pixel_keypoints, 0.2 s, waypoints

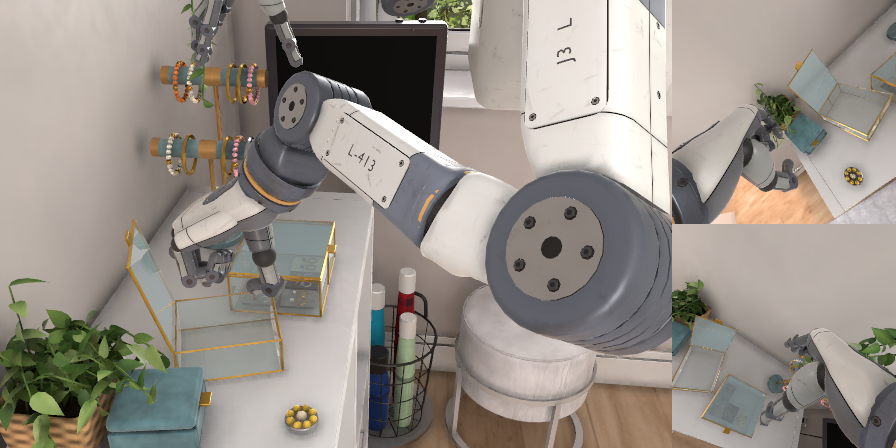R -108 -207 843, 1 87 49, -99 -5 11, 96, tips 15 -12 123, 21 106 124, 4 106 125, -13 107 122, -28 104 102. L -103 66 672, 1 87 48, 96 13 -26, 21, tips 16 -22 109, 16 -72 109, 6 -44 73, -10 -40 64, -21 -39 58. Camera 589, 0 -87 -49

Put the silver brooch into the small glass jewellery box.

L414497550445656543401643549t500506498i499494498m500500502r500500502l500500502
